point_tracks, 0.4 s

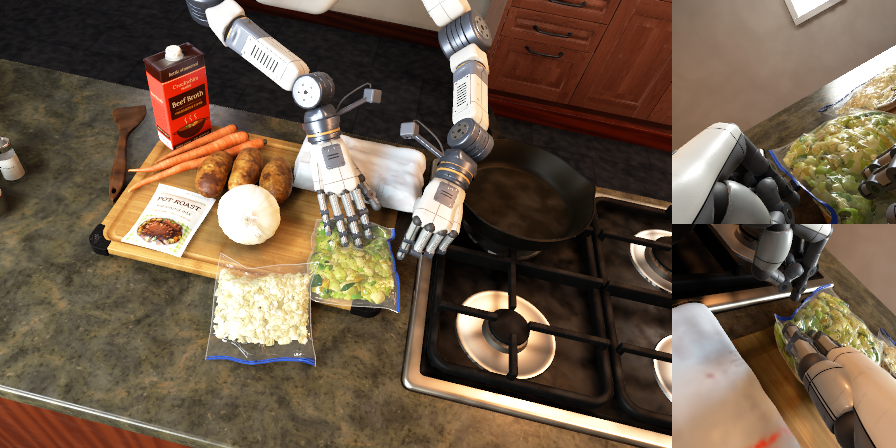R 18 -34 996, 5 63 78, 31 73 -61, 29, tips 56 104 74, 26 143 97, 4 153 102, -18 145 97, -39 121 88. L 115 49 895, -40 80 45, 21 -40 89, 0, tips 21 -44 81, 18 -48 125, 6 -44 74, -10 -40 66, -22 -39 59. Camera 741, 10 -66 -75
0: (342.0, 158.9, 0.903)
1: (340.4, 195.7, 1.011)
2: (348.8, 214.4, 0.981)
3: (0.056, 0.104, 0.074)
4: (0.026, 0.143, 0.097)
5: (0.004, 0.153, 0.102)
6: (-0.018, 0.145, 0.097)
7: (-0.039, 0.121, 0.088)
10: (437.5, 193.4, 0.841)
11: (403.5, 249.3, 0.904)
12: (402.3, 254.6, 0.886)
13: (0.021, -0.044, 0.081)
14: (0.018, -0.048, 0.125)
15: (0.006, -0.044, 0.074)
16: (-0.010, -0.040, 0.066)
17: (-0.022, -0.039, 0.059)

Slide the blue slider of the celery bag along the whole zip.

0: (339.5, 163.3, 0.907)
1: (338.0, 197.2, 1.017)
2: (345.3, 215.5, 0.991)
3: (0.055, 0.104, 0.074)
5: (-0.004, 0.146, 0.109)
6: (-0.014, 0.138, 0.105)
7: (-0.039, 0.123, 0.085)
10: (432.1, 197.9, 0.842)
11: (397.3, 253.5, 0.904)
12: (396.5, 259.0, 0.886)
13: (0.021, -0.044, 0.080)
14: (0.017, -0.048, 0.124)
15: (0.006, -0.043, 0.074)
16: (-0.010, -0.040, 0.067)
17: (-0.022, -0.038, 0.060)
